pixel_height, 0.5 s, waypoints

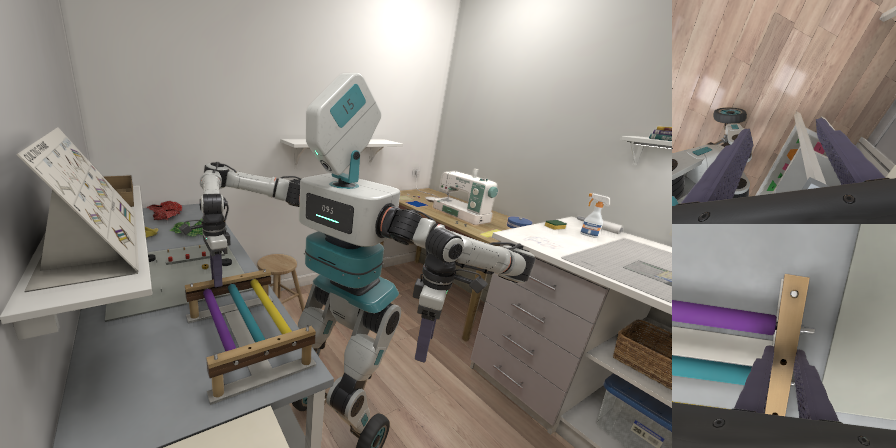R -347 582 965, 0 100 -1, -51 1 86, 25. L 249 536 656, 0 100 0, -42 0 -91, 80. Base. Camera 709, 2 35 94, 100 -7 0

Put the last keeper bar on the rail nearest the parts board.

R216281120501500501490 L424343173 B500500500
